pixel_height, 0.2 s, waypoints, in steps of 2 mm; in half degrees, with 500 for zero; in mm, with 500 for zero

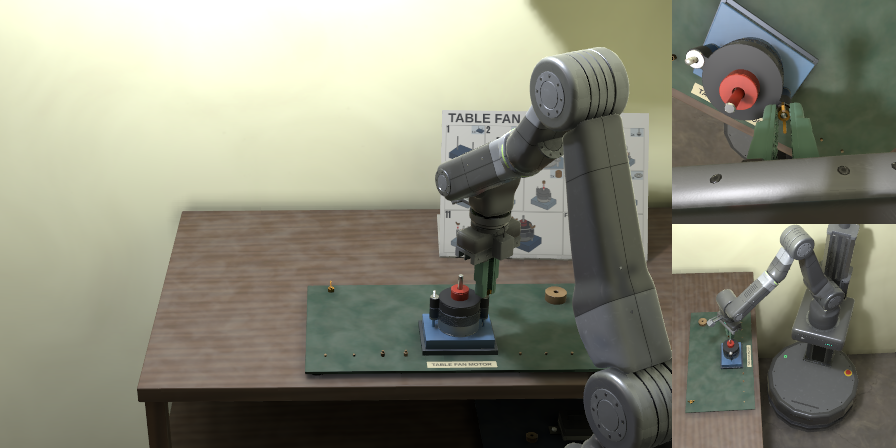R 255 994 1676, 0 100 0, 79 0 62, 11. Camera 1965, 0 46 89, 100 0 0

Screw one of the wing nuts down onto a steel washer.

R485287485500499500521
